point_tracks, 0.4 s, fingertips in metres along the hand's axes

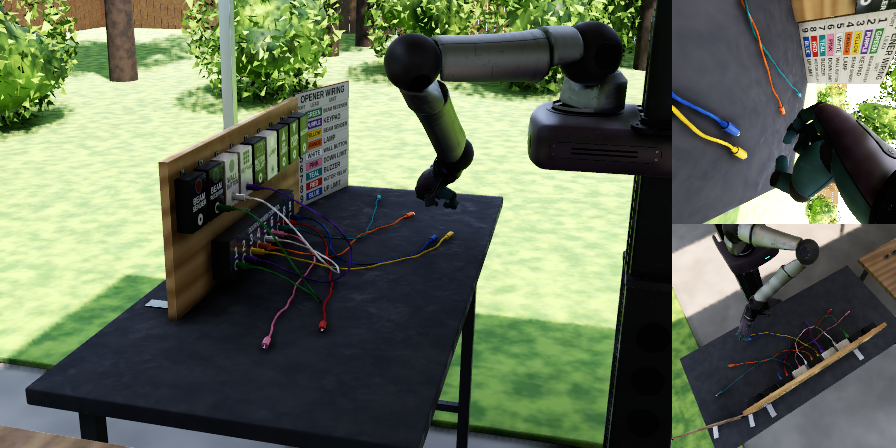R 250 -42 1969, 45 55 70, -75 -18 63, 8, tips 17 30 106, 18 63 108, 6 44 74, -10 40 66, -21 39 59. Base. Camera 645, 0 -95 -31
0: (422.5, 174.7, 1.885)
1: (447.1, 206.1, 1.960)
2: (437.1, 204.1, 1.978)
3 thumb: (0.017, 0.030, 0.106)
4 index: (0.018, 0.063, 0.108)
5 middle: (0.006, 0.044, 0.074)
6 ring: (-0.010, 0.040, 0.066)
7 little: (-0.021, 0.039, 0.059)
base: (0.000, 0.000, 0.000)

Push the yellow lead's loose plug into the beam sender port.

0: (433.6, 201.0, 1.893)
1: (454.3, 223.4, 1.985)
2: (443.5, 221.5, 1.999)
5 middle: (0.007, 0.044, 0.074)
